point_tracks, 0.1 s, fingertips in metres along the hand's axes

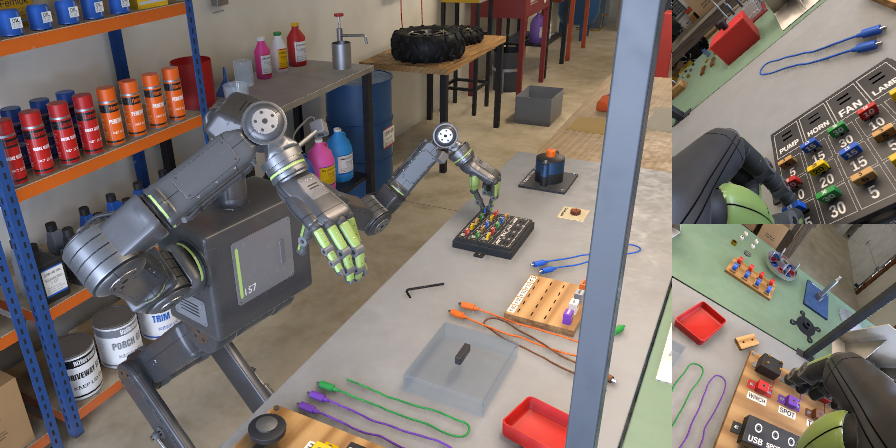R -8 53 1020, 5 90 43, 76 25 -61, 96, tips 15 -12 123, 21 106 124, 4 106 125, -13 107 122, -28 104 102. L 403 -47 1799, 13 90 41, -89 -7 44, 0, tips 16 -39 124, 17 -55 125, 7 -45 63, -10 -43 56, -22 -42 51. Base. Camera 1676, -5 -90 -44
0: (324.8, 184.9, 0.967)
1: (301.9, 247.4, 1.055)
2: (359.1, 268.7, 0.984)
3 thumb: (0.015, -0.012, 0.123)
4 index: (0.021, 0.106, 0.124)
5 middle: (0.004, 0.106, 0.125)
6 ring: (-0.013, 0.107, 0.122)
7 little: (-0.028, 0.104, 0.102)
10: (483.1, 163.5, 1.750)
11: (481.3, 205.2, 1.804)
12: (488.7, 205.6, 1.795)
13 thumb: (0.016, -0.039, 0.124)
14 index: (0.017, -0.055, 0.125)
15 middle: (0.007, -0.045, 0.063)
16 ring: (-0.010, -0.043, 0.056)
17 little: (-0.022, -0.042, 0.051)
base: (0.000, 0.000, 0.000)

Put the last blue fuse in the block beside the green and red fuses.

0: (325.1, 184.8, 0.967)
1: (302.0, 247.2, 1.055)
2: (359.2, 268.6, 0.984)
10: (483.5, 165.4, 1.752)
11: (481.5, 206.9, 1.806)
12: (488.8, 207.4, 1.797)
13 thumb: (0.018, -0.048, 0.121)
14 index: (0.018, -0.045, 0.122)
16 ring: (-0.011, -0.043, 0.056)
